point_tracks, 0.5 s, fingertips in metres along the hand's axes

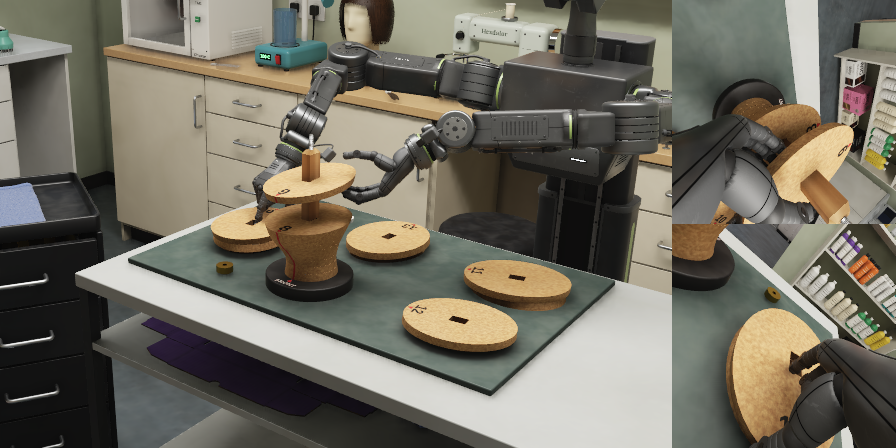R -126 -15 1917, -3 93 36, -72 23 -66, 50, tips 12 -2 105, 13 83 105, 5 38 53, -9 35 47, -18 34 43. L 19 -89 1628, -99 -15 4, 14 -98 -16, 45, tips 13 -10 105, 18 -69 105, 3 -68 105, -11 -69 102, -23 -70 92. Base. Camera 1591, 2 -93 -36
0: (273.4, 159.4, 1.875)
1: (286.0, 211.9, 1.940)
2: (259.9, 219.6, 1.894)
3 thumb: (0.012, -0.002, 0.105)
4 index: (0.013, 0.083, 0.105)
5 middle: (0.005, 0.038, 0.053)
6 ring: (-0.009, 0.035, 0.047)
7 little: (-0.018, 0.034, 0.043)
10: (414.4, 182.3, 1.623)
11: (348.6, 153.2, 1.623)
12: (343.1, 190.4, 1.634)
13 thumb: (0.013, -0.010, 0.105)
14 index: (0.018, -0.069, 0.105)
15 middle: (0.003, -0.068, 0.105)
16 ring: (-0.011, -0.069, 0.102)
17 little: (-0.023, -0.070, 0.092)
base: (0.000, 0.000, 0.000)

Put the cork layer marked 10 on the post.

0: (276.8, 148.8, 1.871)
1: (286.3, 202.3, 1.933)
2: (266.7, 208.5, 1.895)
3 thumb: (0.013, 0.013, 0.106)
4 index: (0.013, 0.069, 0.108)
6 ring: (-0.009, 0.035, 0.048)
10: (422.9, 185.7, 1.625)
11: (351.9, 177.4, 1.639)
12: (358.0, 213.8, 1.651)
13 thumb: (0.013, -0.010, 0.104)
